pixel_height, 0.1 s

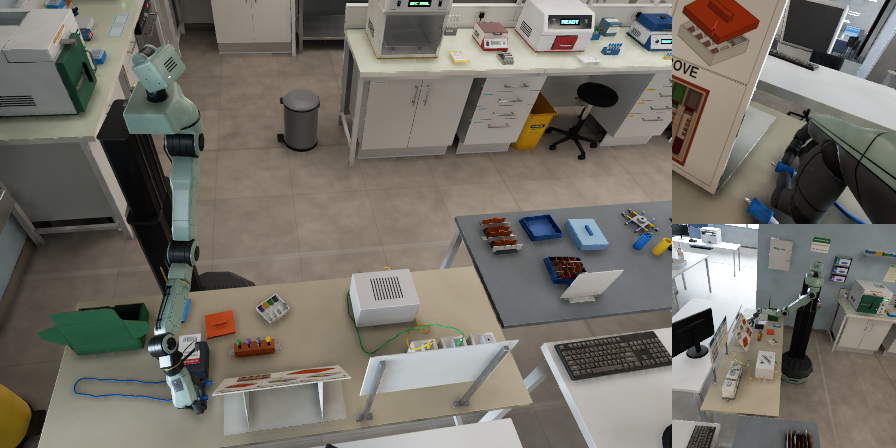R -370 1567 530, 34 94 7, 20 0 -98, 2, tips 22 41 127, 25 70 130, 8 53 77, -13 50 69. Base. Camera 1571, 5 75 66, 100 -6 0

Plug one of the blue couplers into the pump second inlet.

R197396040500500500498t502516492i502485491m500500500r500501499 B500500500
